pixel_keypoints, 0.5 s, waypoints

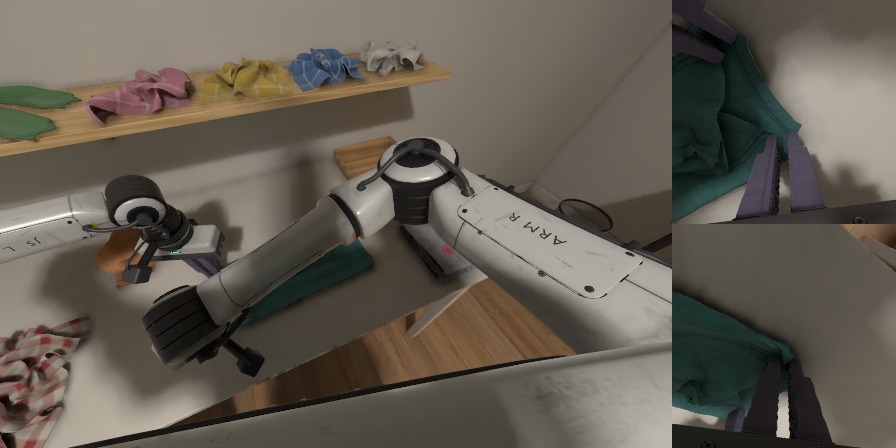R -232 200 464, -29 37 88, -67 58 -47, 10. L -287 117 535, 0 57 82, -100 6 -4, 10. Base. Head -9 51. Camera 1284, 0 -63 -77

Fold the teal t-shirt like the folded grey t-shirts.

R382638518396633510386646516 L357536509379573507387572506 B500500500
